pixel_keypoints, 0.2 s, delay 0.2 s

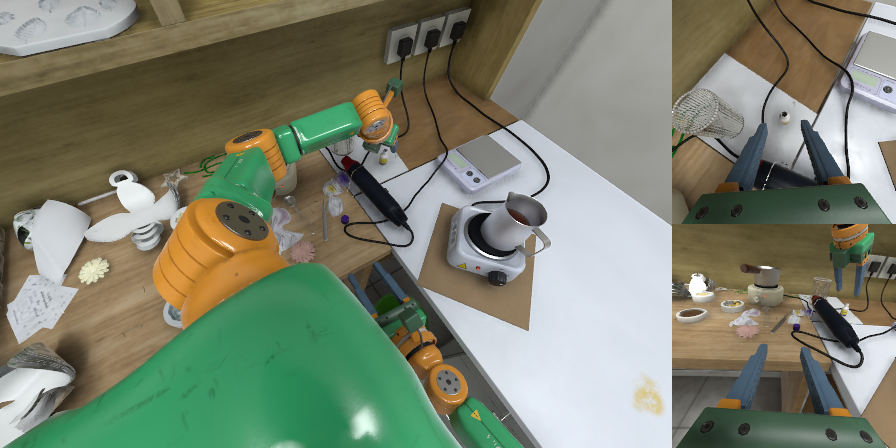R 60 102 539, -41 -59 70, 90 -37 22, 48. L 117 -199 667, 27 -5 96, 89 38 -23, 49. Camera 570, 0 -52 -86

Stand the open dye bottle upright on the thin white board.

R563648501513585500545562502 L540356484558385487533372487
